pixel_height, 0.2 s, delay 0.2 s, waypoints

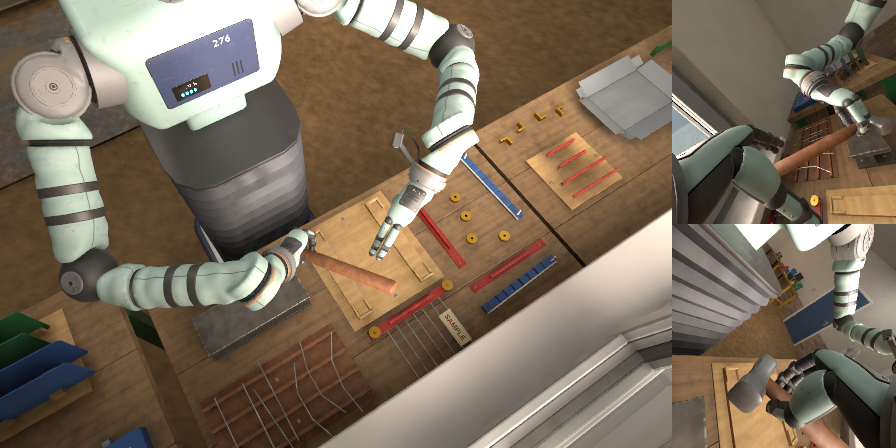R -64 833 330, 22 97 9, 41 -18 89, 12, tips 13 26 104, 19 50 105, 5 51 105. L 90 745 334, -25 96 -15, 42 25 87, 81, tips 13 10 103, 18 -89 104, 3 -90 105. Base. Camera 1001, 0 90 43, 100 0 0

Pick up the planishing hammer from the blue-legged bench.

R310254171500466501488t504528487i497480491m500489495 L384232256500500500500 B500500500
